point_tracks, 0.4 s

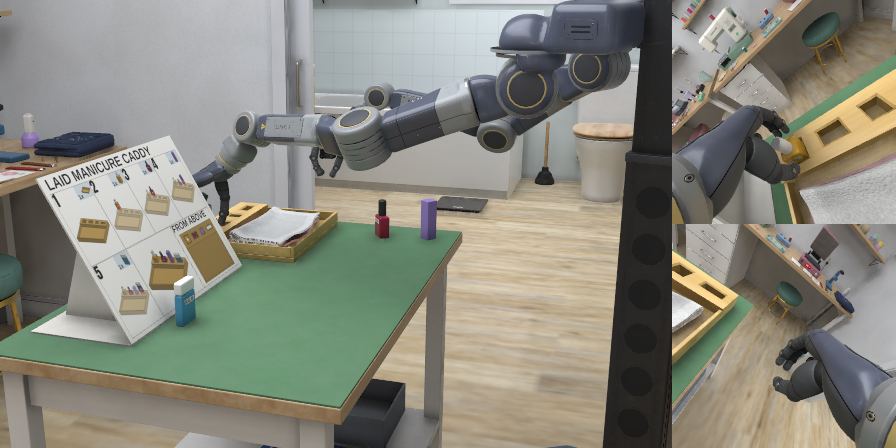R -24 -134 2195, -10 96 27, -93 -19 31, 17, tips 15 31 124, 24 63 125, 6 63 125, -10 40 66, -21 39 60. L -280 -14 1864, -4 96 29, 96 12 -26, 51, tips 16 -14 125, 24 -79 125, 6 -79 125, -10 -41 65, -22 -40 59. Base. Camera 556, -1 -96 -27
0: (330.4, 123.8, 2.163)
1: (332.3, 171.6, 2.189)
2: (318.9, 169.2, 2.201)
3: (0.015, 0.031, 0.124)
4: (0.024, 0.063, 0.125)
5: (0.006, 0.063, 0.125)
6: (-0.010, 0.040, 0.066)
7: (-0.021, 0.039, 0.060)
10: (205.7, 162.5, 1.829)
11: (220.8, 218.7, 1.854)
12: (190.9, 214.8, 1.873)
13: (0.016, -0.014, 0.125)
14: (0.024, -0.079, 0.125)
15: (0.006, -0.079, 0.125)
16: (-0.010, -0.041, 0.065)
17: (-0.022, -0.040, 0.059)
base: (0.000, 0.000, 0.000)

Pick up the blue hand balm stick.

0: (330.4, 123.8, 2.163)
1: (332.4, 171.6, 2.189)
2: (318.9, 169.1, 2.201)
5: (0.006, 0.062, 0.125)
7: (-0.022, 0.039, 0.059)
10: (210.3, 140.7, 1.801)
11: (225.1, 197.9, 1.826)
12: (195.8, 194.3, 1.844)
13: (0.015, -0.016, 0.125)
14: (0.024, -0.077, 0.125)
15: (0.006, -0.077, 0.125)
16: (-0.010, -0.040, 0.066)
17: (-0.021, -0.039, 0.060)
